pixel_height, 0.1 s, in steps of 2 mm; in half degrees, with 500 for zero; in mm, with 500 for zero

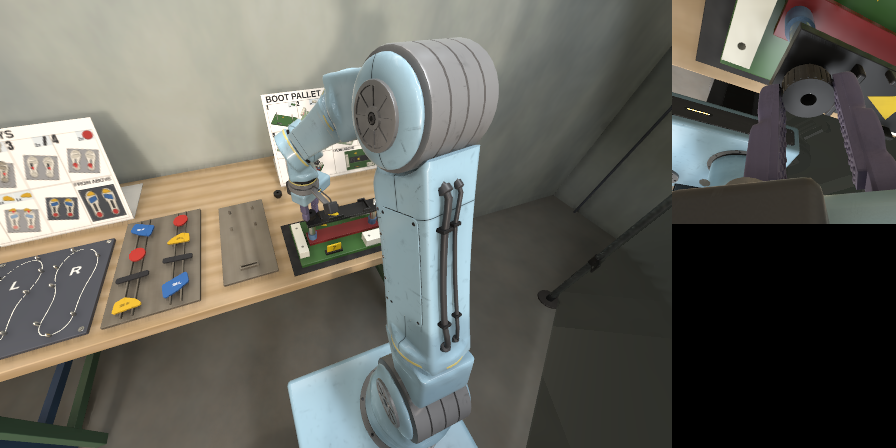R -73 462 469, 0 100 0, 55 0 83, 26. Camera 1448, 0 73 69, 100 0 0

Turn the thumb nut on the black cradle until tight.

R305212492501552500474
